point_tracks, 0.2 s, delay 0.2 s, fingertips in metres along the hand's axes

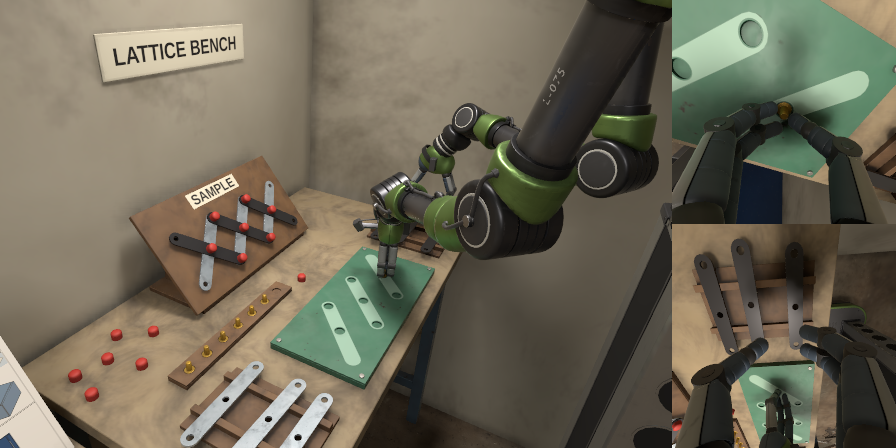R 250 -58 1180, -4 88 47, 90 24 -38, 34, tips 0 -26 145, 12 25 146, -12 25 146. L 119 107 1061, -4 88 47, 16 -46 87, 8, tips 0 13 145, 12 -15 147, -12 -8 145. Base. Camera 613, 5 -88 -47
0: (436.1, 157.8, 1.124)
1: (419.7, 198.8, 1.190)
2: (439.5, 203.3, 1.170)
3 thumb: (0.000, -0.026, 0.145)
4 index: (0.012, 0.025, 0.146)
5 middle: (-0.012, 0.025, 0.146)
10: (390.1, 223.5, 1.004)
11: (385.6, 264.7, 1.073)
12: (384.8, 271.2, 1.048)
13 thumb: (0.000, 0.013, 0.145)
14 index: (0.012, -0.015, 0.147)
15 middle: (-0.012, -0.008, 0.145)
base: (0.000, 0.000, 0.000)

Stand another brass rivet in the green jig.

0: (436.1, 157.8, 1.124)
1: (419.6, 198.7, 1.190)
2: (439.6, 203.2, 1.170)
10: (372.7, 216.6, 0.976)
11: (369.1, 258.7, 1.048)
12: (368.2, 266.7, 1.018)
13 thumb: (0.000, 0.017, 0.145)
14 index: (0.012, -0.015, 0.146)
15 middle: (-0.012, -0.015, 0.146)
